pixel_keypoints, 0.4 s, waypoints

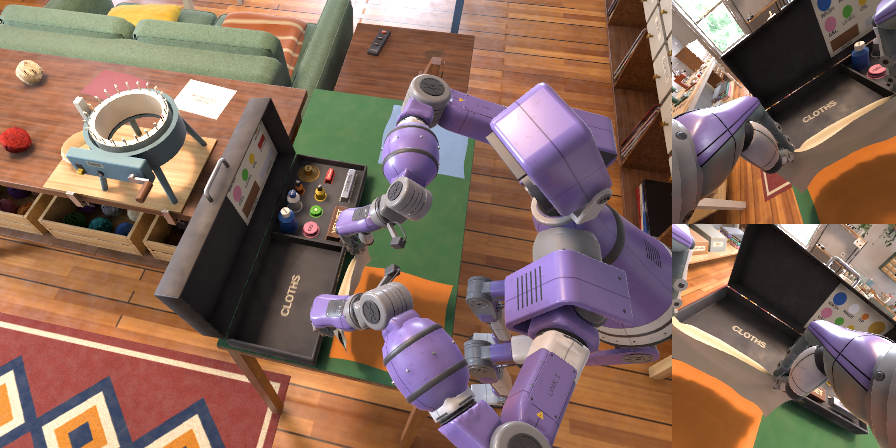R 38 55 1091, 2 57 82, -97 -20 16, 0, tips 16 33 123, 21 45 124, 4 42 123, -12 47 122. L -4 202 999, 5 50 87, 97 19 -16, 0, tips 15 -37 123, 22 -47 125, 3 -45 124, -12 -47 122. Base. Camera 1096, -4 -54 -84

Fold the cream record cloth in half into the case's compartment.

R510489506t504534484i497481489m501494496 L488612507t504468484i496520490m501506496r500500500 B500500500
